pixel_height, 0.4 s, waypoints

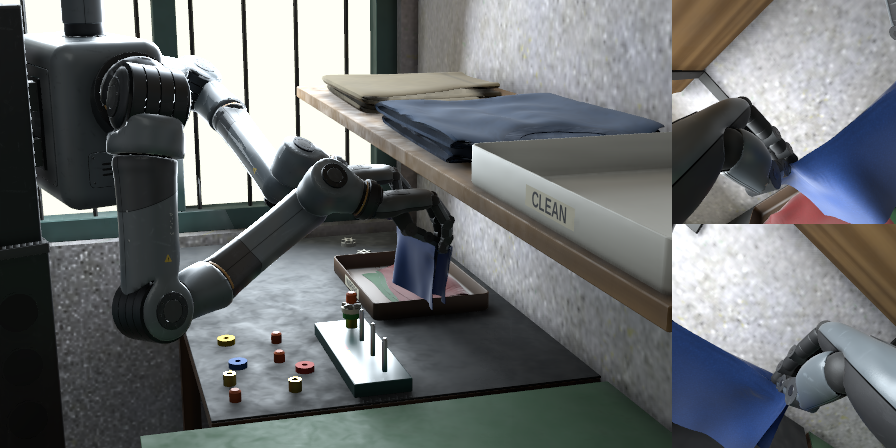R 160 467 1637, 50 86 11, 83 -52 21, 0, tips 17 50 119, 24 55 125, 6 53 124, -13 48 121. L 112 467 1817, 49 86 13, -83 51 -22, 0, tips 12 -42 120, 23 -47 124, 6 -56 122, -13 -48 121. Base. Camera 633, 0 26 97, 100 1 0

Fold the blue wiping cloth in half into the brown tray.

R418236167500500500500t506531478i498472485m500486493r500500500 L384211167500500501500t511465478i498527484m500507496r500500500 B500500500
